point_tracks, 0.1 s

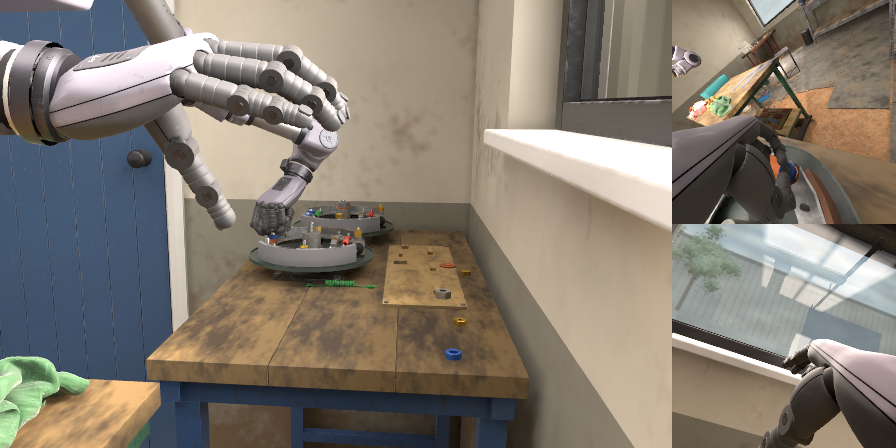R -44 -44 429, 72 62 31, 69 -62 -37, 96, tips 15 -12 123, 26 105 124, 5 106 125, -16 106 122, -40 102 103. L -137 30 1353, 0 98 21, 70 -14 70, 1, tips 16 -34 105, 22 -57 106, 5 -44 67, -11 -40 59, -27 -38 54. Base. Camera 346, 0 -98 -19
0: (130.1, 37.7, 0.393)
1: (220.4, 212.0, 0.451)
2: (328.8, 102.3, 0.408)
3: (0.015, -0.012, 0.123)
4: (0.026, 0.105, 0.124)
5: (0.005, 0.106, 0.125)
6: (-0.016, 0.106, 0.122)
7: (-0.040, 0.102, 0.103)
10: (271.6, 182.5, 1.328)
11: (276.2, 235.8, 1.360)
12: (268.8, 237.3, 1.346)
13: (0.016, -0.034, 0.105)
14: (0.022, -0.057, 0.106)
15: (0.005, -0.044, 0.067)
16: (-0.011, -0.040, 0.059)
17: (-0.027, -0.038, 0.054)
base: (0.000, 0.000, 0.000)

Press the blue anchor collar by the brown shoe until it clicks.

0: (127.1, 35.2, 0.390)
1: (218.2, 211.3, 0.448)
2: (327.4, 100.5, 0.405)
10: (271.3, 182.3, 1.327)
11: (275.7, 236.0, 1.357)
12: (268.6, 237.4, 1.343)
13: (0.016, -0.034, 0.104)
14: (0.022, -0.057, 0.105)
15: (0.005, -0.044, 0.070)
16: (-0.011, -0.040, 0.061)
